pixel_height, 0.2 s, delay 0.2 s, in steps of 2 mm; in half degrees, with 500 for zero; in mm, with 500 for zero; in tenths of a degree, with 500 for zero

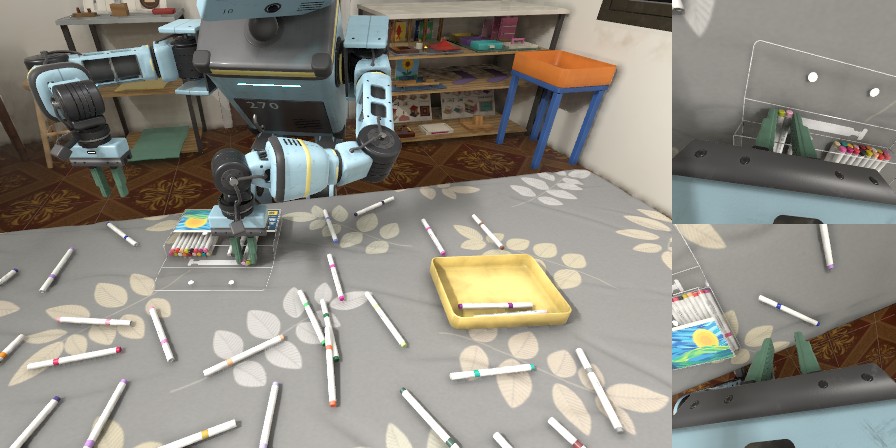R -513 436 770, 0 100 1, -100 0 2, 30. L -199 535 649, 0 100 0, -100 0 0, 20. Base. Camera 993, 0 57 82, 100 0 0

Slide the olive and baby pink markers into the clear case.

R114190278 L247254228500500500510 B500500500
